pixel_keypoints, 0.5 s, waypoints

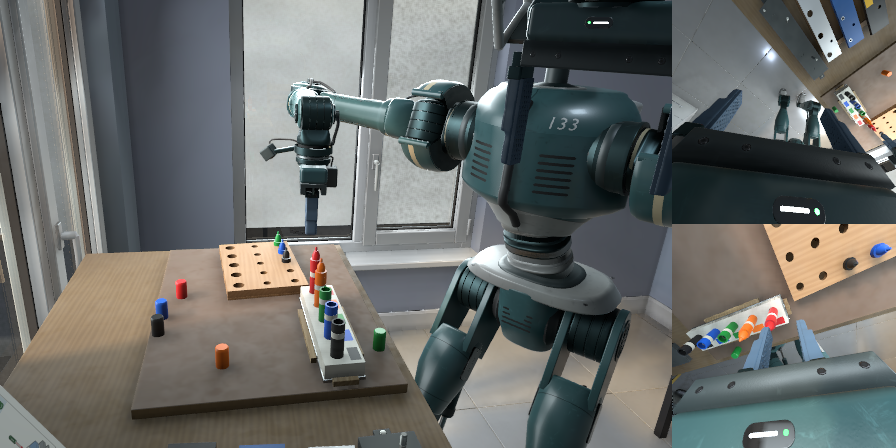R -48 0 984, -5 94 33, -8 -33 94, 35. L 202 -50 424, -5 94 34, -71 -27 65, 110. Base. Camera 509, 4 -94 -34

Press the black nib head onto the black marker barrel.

R451445651449529650451516643 L774173501669387501830431501
